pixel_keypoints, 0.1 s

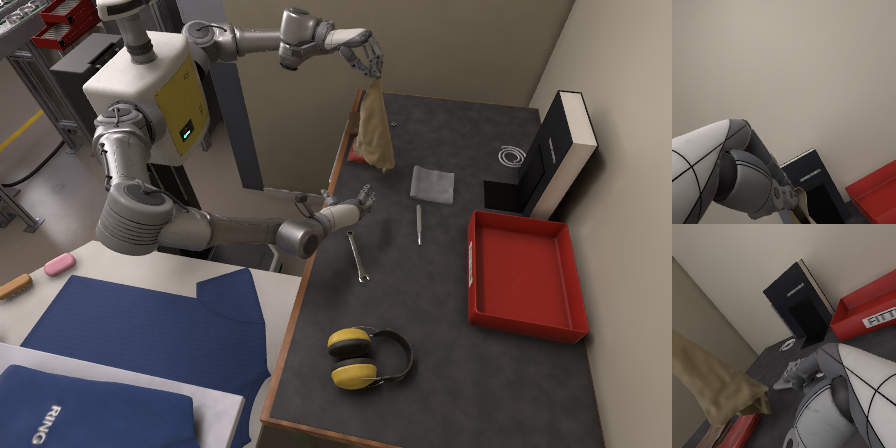R 27 -90 1044, 2 -55 83, 100 1 -2, 104, tips 9 -10 133, 25 111 135, 6 113 136, -11 113 131. L 98 -378 980, 60 70 39, -73 29 61, 0, tips 18 -46 135, 18 -56 136, 6 -48 132, -11 -51 132. Base. Camera 1820, -1 -62 -78

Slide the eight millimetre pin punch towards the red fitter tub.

R509484500487449500531449500t500500500i500501500m500500500r500501500 L511214496534279502544271498t504471487i503519493m500502499r500500500 B500500500
